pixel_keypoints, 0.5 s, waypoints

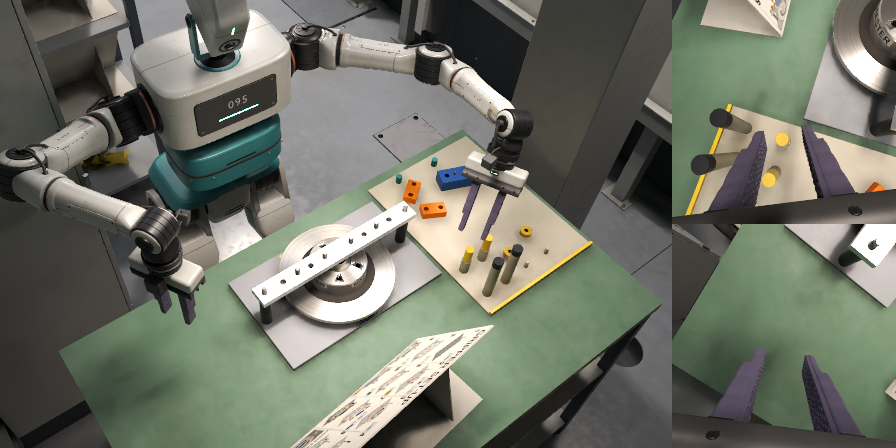R -306 168 1375, -3 61 79, 90 37 -24, 44. L 309 11 1591, -23 84 49, -88 -39 26, 42. Base. Camera 1414, 3 -61 -79

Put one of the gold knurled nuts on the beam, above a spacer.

R333577500 L683433529654497523681509526 B500500500
